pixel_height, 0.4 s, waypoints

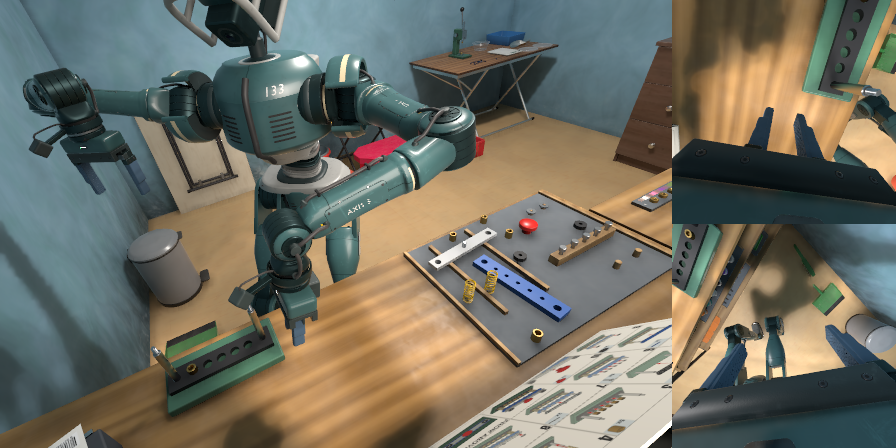R -513 313 622, 0 100 0, -98 0 21, 110. L -139 498 357, -14 99 -8, -44 1 90, 30. Base. Camera 623, -8 60 80, 99 13 0

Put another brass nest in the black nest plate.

R120187310 L377322120503500495500 B500500500
